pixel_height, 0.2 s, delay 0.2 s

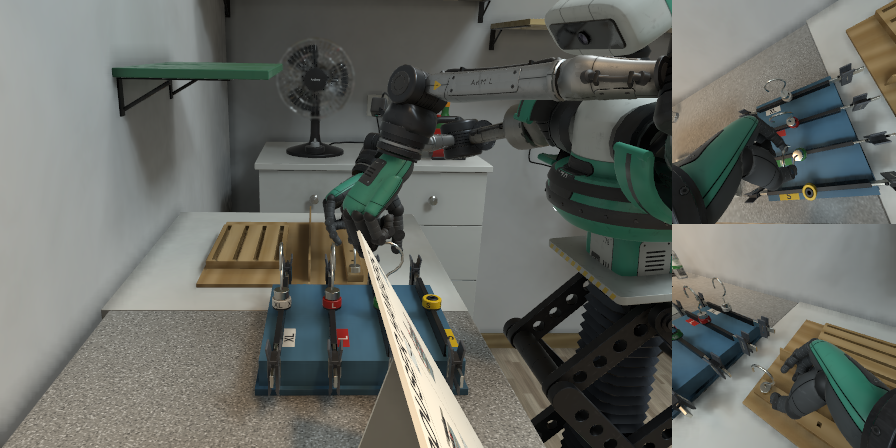R 33 344 1010, 15 82 -55, -96 0 -26, 20, tips 15 22 124, 15 71 126, 7 43 74, -10 40 66, -22 39 59. L 72 269 737, 32 94 12, 88 -34 32, 12, tips 15 -28 125, 15 -66 126, 6 -44 74, -10 -40 66, -22 -39 60. Base. Camera 421, 1 30 95, 100 -2 0

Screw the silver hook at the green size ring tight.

R349237077500500500501t500500500i500500500m500500500r500500500l500500499 L383249151499615500498t499499499i500502499m500500500r500500500l500500500 B500500500
